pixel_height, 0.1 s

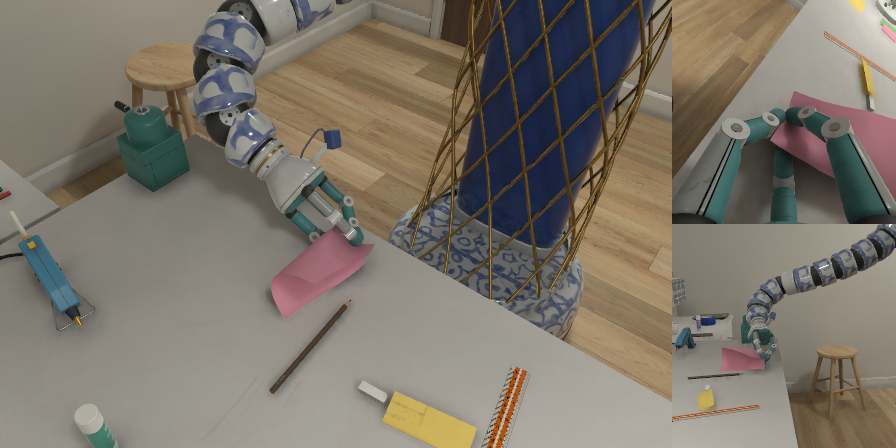R 26 579 574, 73 50 -46, -55 2 -84, 0, tips 0 -6 147, 8 5 147, -6 3 148. Camera 618, 0 69 72, 100 -1 0

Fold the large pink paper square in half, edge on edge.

R352237039498501497513t500517490i480488486m522489485
